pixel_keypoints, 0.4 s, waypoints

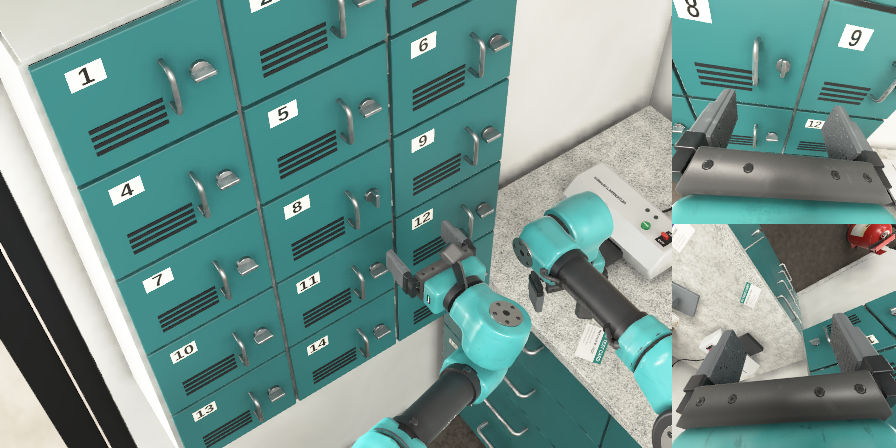R 391 118 1634, 6 63 77, -97 22 -10, 94. L 132 37 1492, -54 -63 56, 84 -43 32, 94. Camera 2613, -7 -63 -77

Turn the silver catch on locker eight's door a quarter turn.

done
